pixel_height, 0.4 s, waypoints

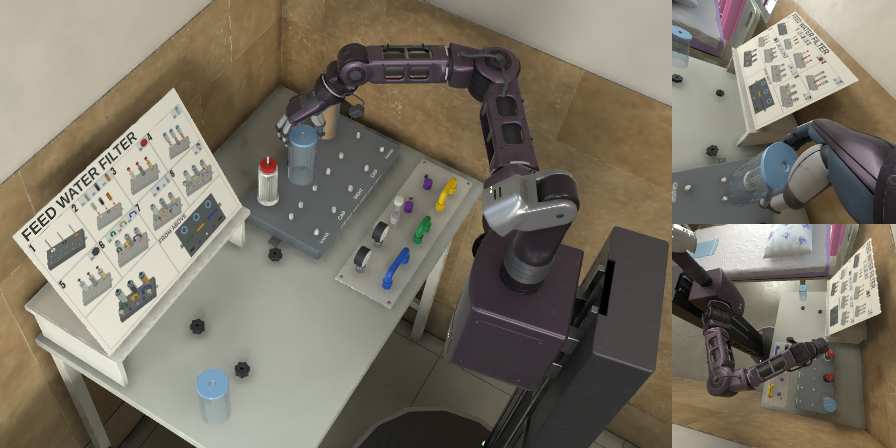R 12 1208 1114, 0 100 0, -98 0 -19, 53, tips 12 5 105, 20 70 106, 6 70 105, -9 35 47, -18 35 43. Base. Camera 1475, 5 80 60, 100 -7 0

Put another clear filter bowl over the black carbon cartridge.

R300079306500522500486t501515499i499492500m500492499r500500500l500500500 B500500500
